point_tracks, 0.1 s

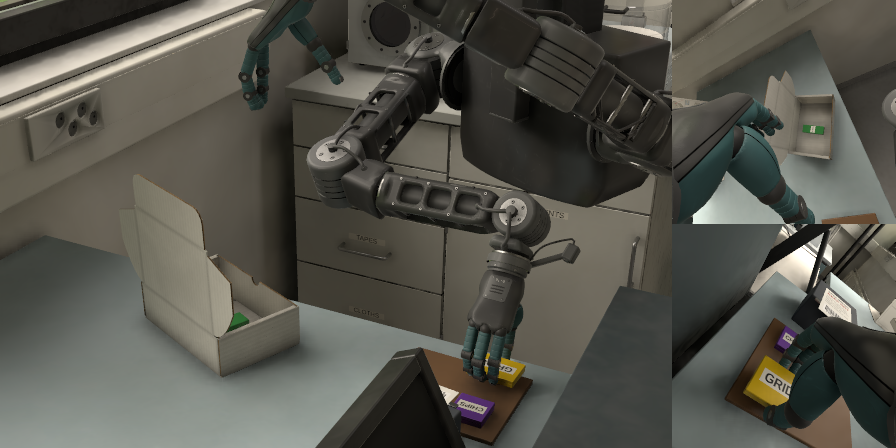R 239 211 1452, -1 91 41, -48 36 -80, 47, tips 16 14 124, 21 76 125, 4 76 125, -13 76 121. L -55 -193 1379, 32 88 33, 92 -20 -35, 96, tips 15 12 123, 21 -106 124, 4 -106 125, -12 -107 122. Base. Camera 859, -1 -90 -43
0: (502.2, 293.7, 1.403)
1: (503.7, 354.5, 1.479)
2: (487.9, 376.0, 1.425)
3: (0.016, 0.014, 0.124)
4: (0.021, 0.076, 0.125)
5: (0.004, 0.076, 0.125)
6: (-0.013, 0.076, 0.121)
10: (266.7, 4.7, 1.339)
11: (333.8, 75.8, 1.359)
12: (259.6, 96.5, 1.399)
13: (0.015, 0.012, 0.123)
14: (0.021, -0.106, 0.124)
15: (0.004, -0.106, 0.125)
16: (-0.012, -0.107, 0.122)
base: (0.000, 0.000, 0.000)

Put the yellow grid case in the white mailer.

0: (503.9, 263.2, 1.380)
1: (503.6, 328.8, 1.450)
2: (491.1, 344.9, 1.408)
3: (0.015, 0.027, 0.122)
4: (0.021, 0.070, 0.124)
5: (0.004, 0.071, 0.124)
6: (-0.012, 0.073, 0.121)
10: (266.6, 4.5, 1.339)
11: (333.7, 75.7, 1.359)
12: (259.5, 96.4, 1.399)
13: (0.016, 0.012, 0.123)
14: (0.021, -0.106, 0.125)
15: (0.004, -0.107, 0.125)
16: (-0.013, -0.106, 0.122)
